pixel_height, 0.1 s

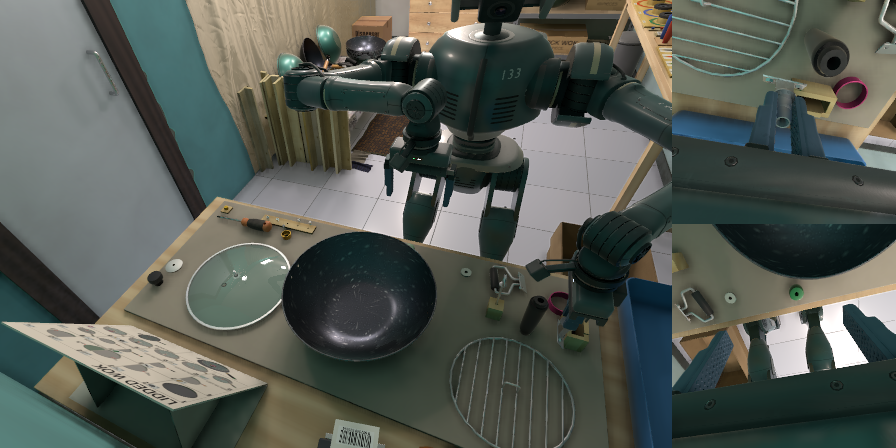R 123 503 592, 0 100 0, -92 0 40, 110. L 362 609 345, 5 100 0, 39 -2 92, 14. Base. Camera 748, -7 69 72, 100 10 0

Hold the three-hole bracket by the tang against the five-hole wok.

R416193245 L548332140508500521486 B500500500
